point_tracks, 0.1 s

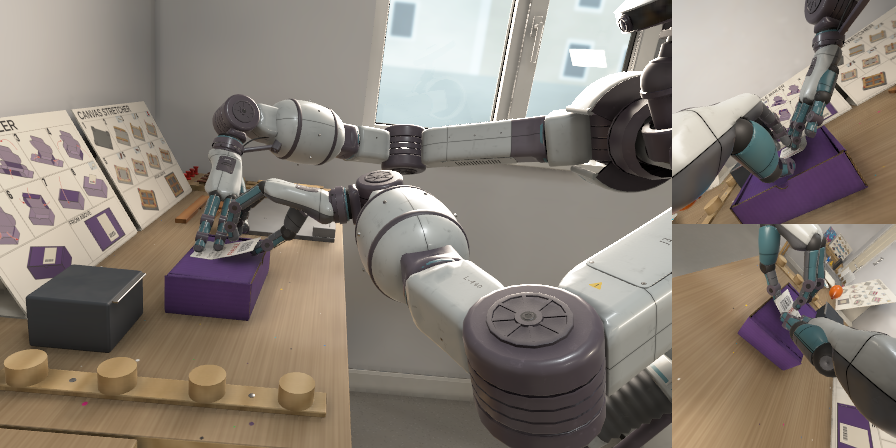R -244 20 1017, -25 91 32, 5 35 -94, 36, tips 73 128 92, 38 177 120, 6 191 124. L -161 23 885, -71 68 21, 71 68 20, 25, tips 22 -32 153, 30 -77 154, 5 -77 155. Base. Camera 1227, 10 -95 -28
0: (227.8, 178.2, 0.978)
1: (219.4, 227.9, 1.043)
2: (214.7, 237.8, 0.990)
3: (0.073, 0.128, 0.092)
4: (0.038, 0.177, 0.120)
5: (0.006, 0.191, 0.124)
10: (291.8, 189.9, 0.860)
11: (255.1, 244.1, 0.890)
12: (236.7, 227.4, 0.881)
13: (0.022, -0.032, 0.153)
14: (0.030, -0.077, 0.154)
15: (0.005, -0.077, 0.155)
base: (0.000, 0.000, 0.000)

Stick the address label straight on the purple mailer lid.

0: (226.6, 185.8, 0.978)
1: (219.1, 233.6, 1.045)
2: (215.7, 242.6, 1.008)
4: (0.040, 0.171, 0.126)
5: (0.009, 0.173, 0.141)
10: (285.0, 183.4, 0.858)
11: (258.0, 243.0, 0.890)
12: (237.5, 229.4, 0.882)
13: (0.020, -0.033, 0.154)
